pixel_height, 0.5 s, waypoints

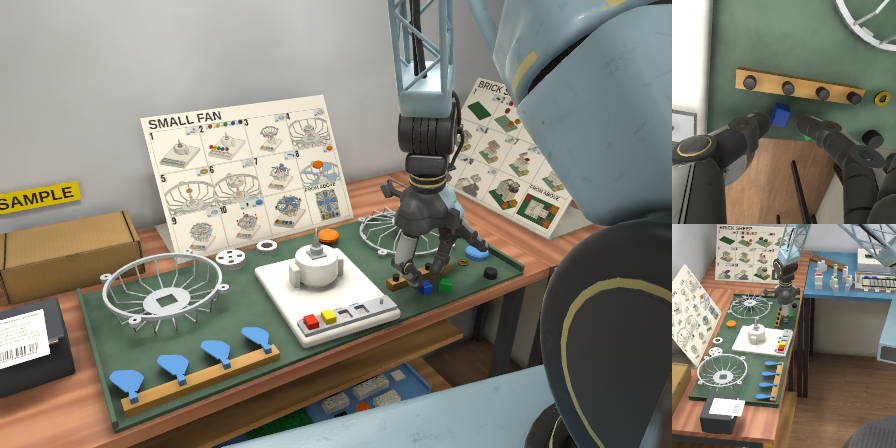R 170 513 800, 9 99 8, 78 -12 62, 27, tips 0 -26 176, 30 124 157, 0 24 178, -30 123 159. Camera 566, 1 46 89, 100 -1 0

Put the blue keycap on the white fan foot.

R424279034500500501499t500500499i500500500m500501500r500502498
